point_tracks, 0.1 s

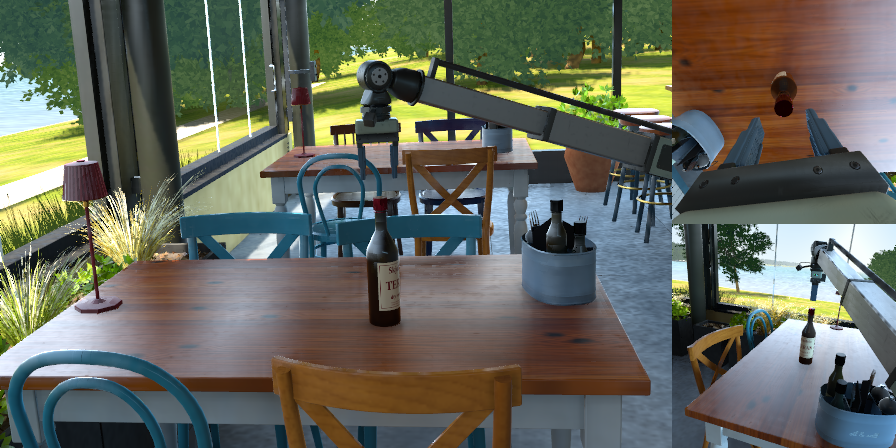R 97 -115 1931, 5 97 22, -100 5 3, 60. Camera 1442, -6 -97 -22
0: (375.4, 119.3, 1.905)
1: (395.4, 171.3, 1.930)
2: (360.0, 173.1, 1.932)

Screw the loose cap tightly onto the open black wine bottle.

0: (374.5, 108.5, 1.900)
1: (394.5, 160.8, 1.925)
2: (359.1, 162.6, 1.928)
